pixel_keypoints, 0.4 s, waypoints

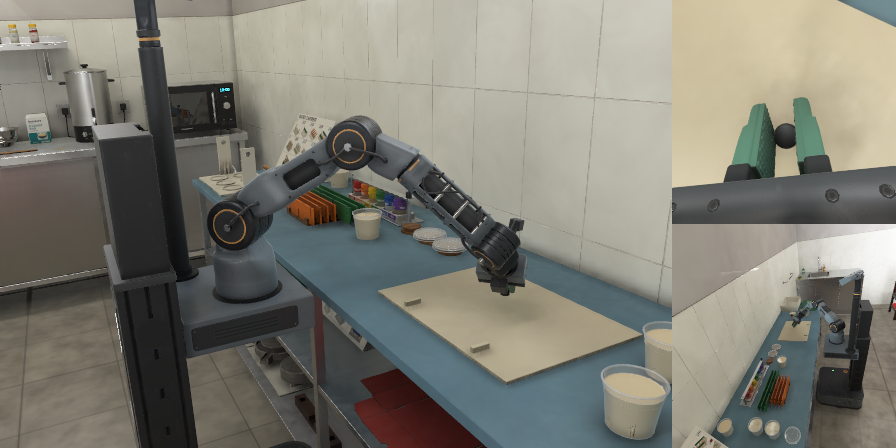R 373 128 1278, 34 46 82, 90 8 -42, 19. Base. Camera 1390, -4 -95 -30

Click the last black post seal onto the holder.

R621485599624520589633521596 B500500500
